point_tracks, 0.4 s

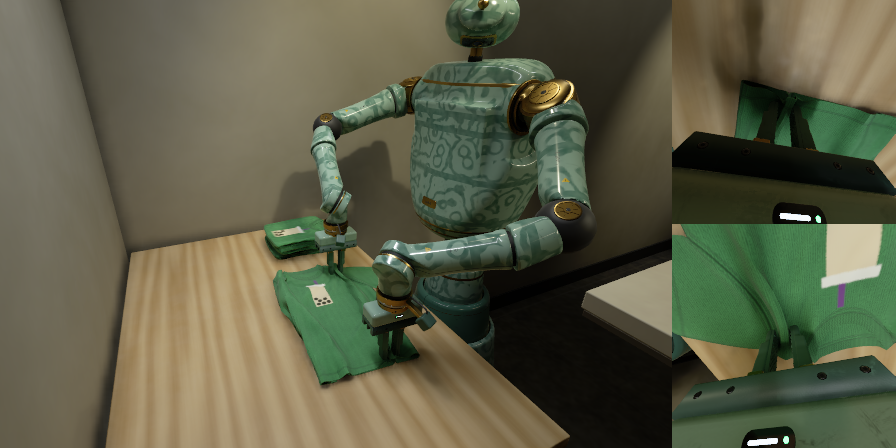R -1 132 1058, 0 92 40, -93 15 -34, 19. L 112 265 754, 0 91 41, -93 15 -34, 18. Base. Camera 560, 0 -92 -40
0: (334.7, 230.7, 1.010)
1: (340.8, 266.6, 1.064)
2: (328.5, 269.1, 1.051)
10: (392.3, 302.3, 0.705)
11: (380.2, 351.9, 0.748)
12: (396.3, 347.1, 0.761)
base: (0.000, 0.000, 0.000)

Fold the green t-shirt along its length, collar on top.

0: (332.9, 232.1, 1.010)
1: (337.4, 268.2, 1.063)
2: (327.9, 270.1, 1.052)
10: (389.6, 304.6, 0.704)
11: (379.5, 353.5, 0.748)
12: (392.0, 349.7, 0.758)
